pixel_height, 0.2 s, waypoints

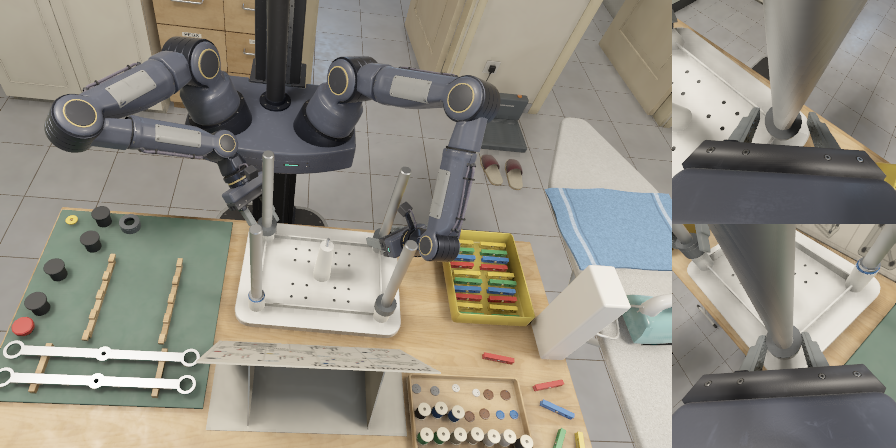R -55 986 744, 54 71 -46, -66 0 -75, 49. L 248 987 733, -38 70 60, 84 0 54, 68. Base. Camera 1061, 10 79 61, 99 -13 0

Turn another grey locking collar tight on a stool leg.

R265223074500501500519 L382235075500500500500 B500500500
